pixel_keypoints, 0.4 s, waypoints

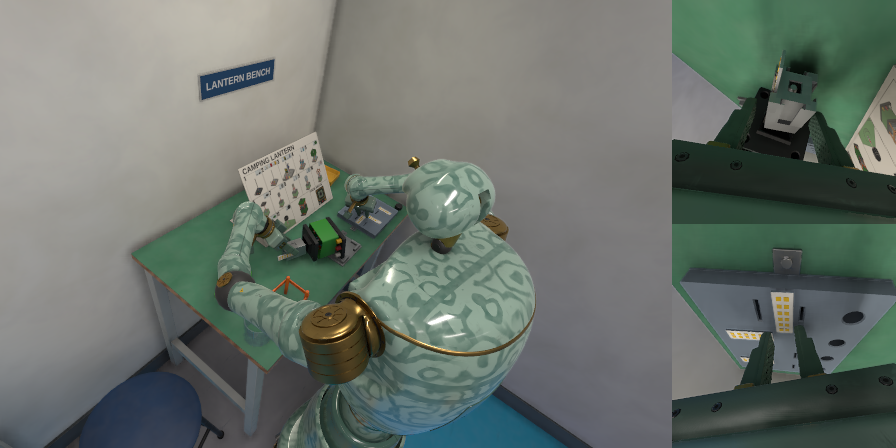R 111 -42 1380, 17 43 89, -92 -25 30, 24. L -155 74 1156, 51 46 73, -48 -54 68, 60. Base. Camera 923, 20 -71 -67

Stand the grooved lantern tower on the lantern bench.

R523461500 L432513513450526512460547513 B500500500
